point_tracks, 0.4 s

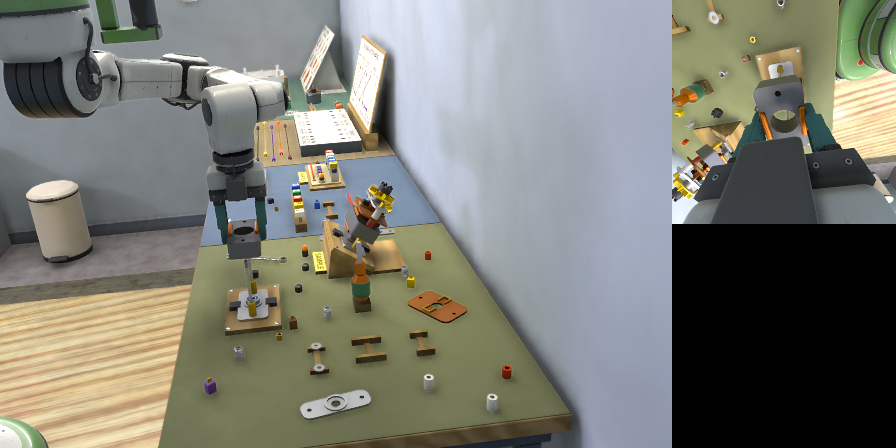R -163 16 1100, 6 91 41, -99 10 -8, 56. Base. Camera 608, -6 -91 -40
0: (234.4, 167.6, 1.051)
1: (264.4, 229.7, 1.103)
2: (221.5, 234.1, 1.097)
base: (0.000, 0.000, 0.000)

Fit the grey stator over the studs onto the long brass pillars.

0: (235.1, 180.7, 1.061)
1: (262.6, 241.9, 1.112)
2: (225.7, 246.0, 1.107)
